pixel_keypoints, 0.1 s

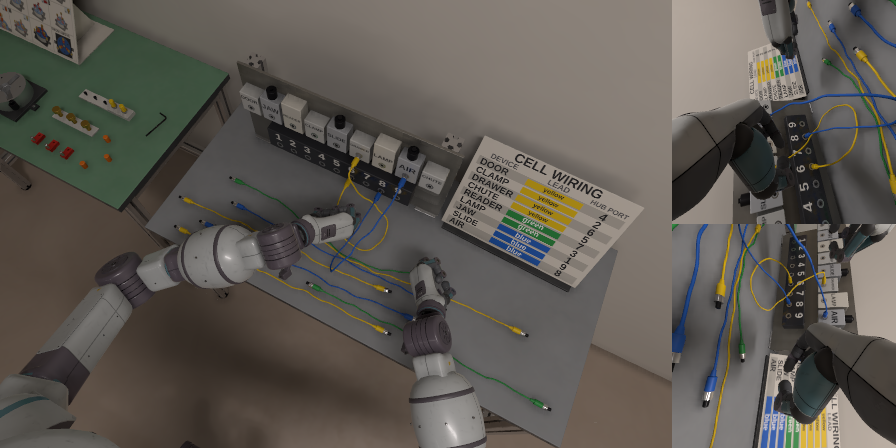R 286 139 1210, 68 -9 73, -44 -84 31, 7, tips 24 39 133, 26 77 135, 8 55 93. L -1 -37 1195, 2 -46 89, -100 1 3, 6, tips 24 -39 134, 26 -77 135, 9 -54 93. Base. Camera 1279, 0 -42 -91

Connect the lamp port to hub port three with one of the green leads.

R578583511607583506601566509t500500500i499500500m500500500 L485499524477468521487466522t500500500i500500500m500500500 B500500500
